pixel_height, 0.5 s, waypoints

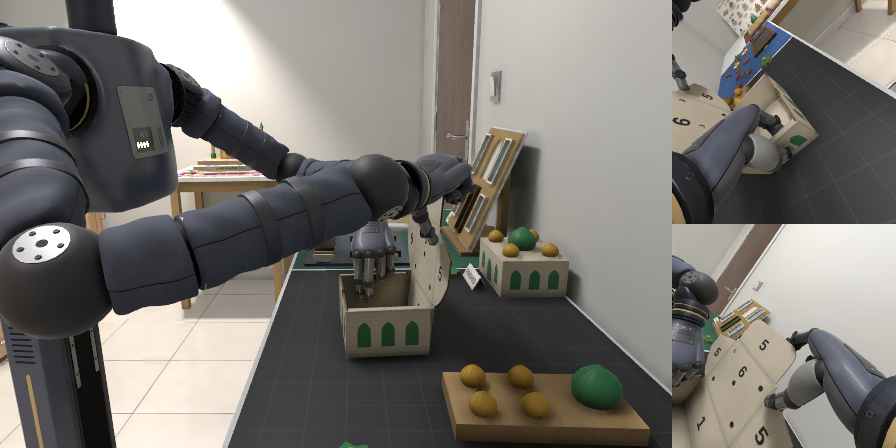R 154 158 702, 41 72 56, 43 -70 57, 78, tips 15 0 124, 24 93 125, 6 93 125, -10 40 66, -22 39 60. L 48 336 834, 4 100 -5, 7 4 100, 3, tips 17 -39 123, 23 -58 124, 7 -56 123, -10 -44 55, -22 -41 51. Base. Camera 378, 0 24 97, 100 2 0

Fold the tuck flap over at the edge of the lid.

R437212216498464484499t500500500i500500500m500500500l500500500 L364299024501500503497t504466481i498513494m498512494r500500501l501500499 B500500500
